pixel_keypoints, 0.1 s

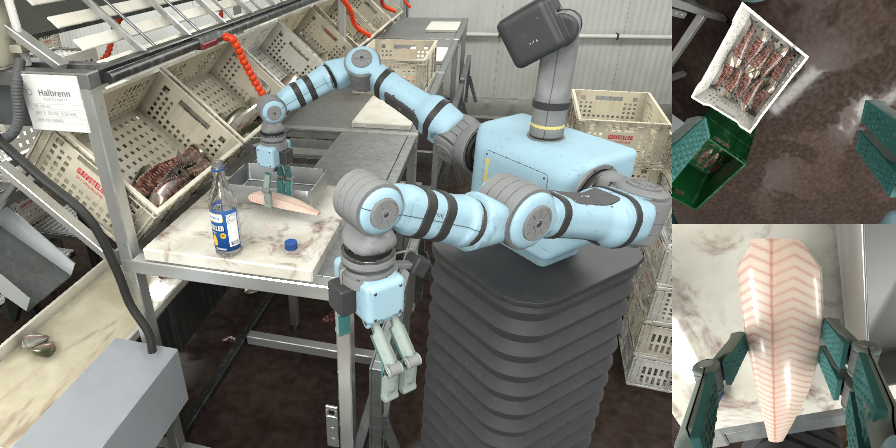R -153 -72 1405, 1 88 48, 48 -43 76, 64. L 42 179 705, 3 88 48, 49 40 -77, 120. Camera 708, -3 -88 -48

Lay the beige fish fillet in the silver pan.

R437382501429455506449440497 L531590500563755500505658500
